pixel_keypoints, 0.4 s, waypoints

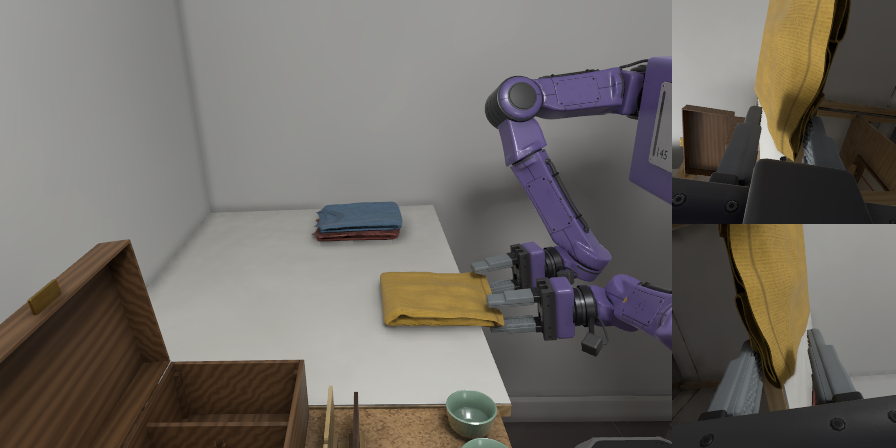R 283 108 992, -98 20 2, -19 -92 -35, 41. L 277 155 874, -97 12 21, 19 92 35, 39. Base. Camera 1289, -5 -93 -36

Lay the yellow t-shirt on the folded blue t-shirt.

R701562500643598499640562501 L731623500659651499656612502 B500500500
